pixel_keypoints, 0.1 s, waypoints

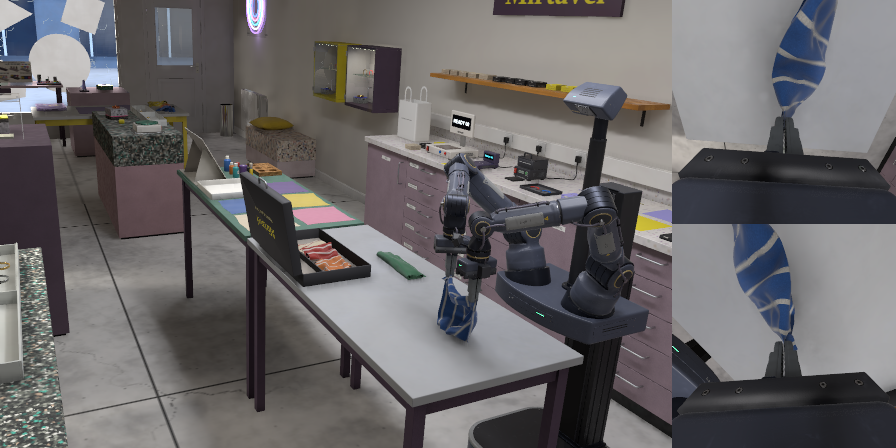R 363 156 2060, -4 96 29, -100 -4 -1, 2. L 402 215 1892, -4 95 30, 90 -10 43, 2. Base. Camera 1774, 4 -95 -30

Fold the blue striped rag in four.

R609507496608560496604561496 L636539495634596494631598496 B500500500
